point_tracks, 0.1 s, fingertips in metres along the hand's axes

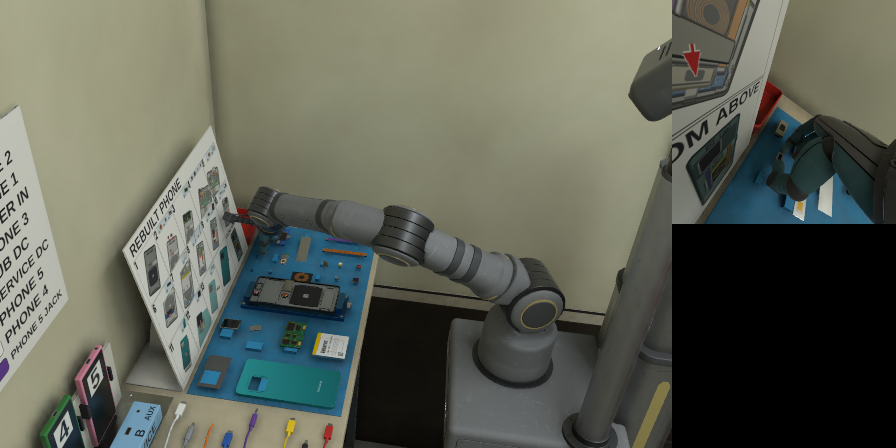R -152 53 1532, -20 78 59, 27 -53 80, 5, tips 15 26 90, 15 50 92, 6 36 58. Base. Camera 928, 3 -82 -57
0: (273.9, 203.4, 1.461)
1: (263.9, 250.1, 1.522)
2: (267.9, 243.8, 1.542)
3 thumb: (0.015, 0.026, 0.090)
4 index: (0.015, 0.050, 0.092)
5 middle: (0.006, 0.036, 0.058)
base: (0.000, 0.000, 0.000)

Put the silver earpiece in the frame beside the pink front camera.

0: (272.4, 202.7, 1.427)
1: (262.7, 250.5, 1.488)
2: (266.2, 244.8, 1.506)
3 thumb: (0.015, 0.028, 0.089)
4 index: (0.015, 0.048, 0.091)
5 middle: (0.006, 0.036, 0.057)
